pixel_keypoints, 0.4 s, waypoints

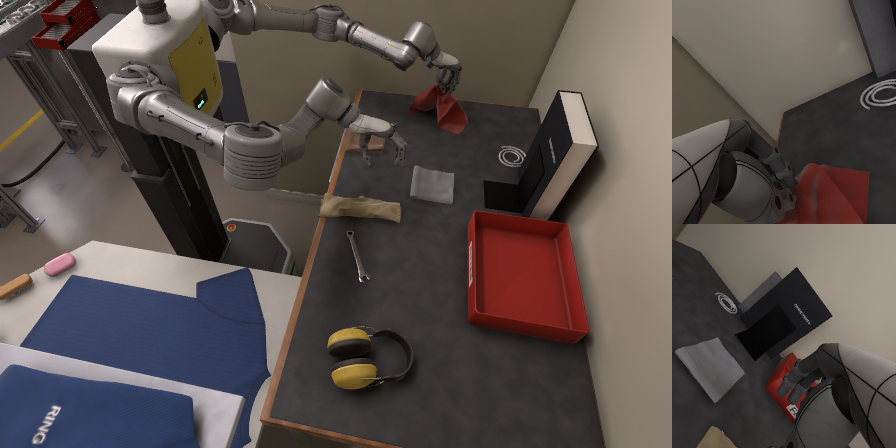R 131 -175 1057, 24 79 56, 97 -14 -22, 55, tips 13 16 133, 25 86 136, 7 86 135, -11 86 132. L 386 -470 1358, 10 60 79, -97 24 -6, 0, tips 18 -48 132, 24 -61 135, 6 -59 134, -11 -57 131. Base. Camera 1820, -1 -62 -78

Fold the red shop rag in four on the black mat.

R539341500532407501561400499t500500500i500499500r500500500 L614225462606278465615275465t501486494i498511496m500504498r500500500 B500500500
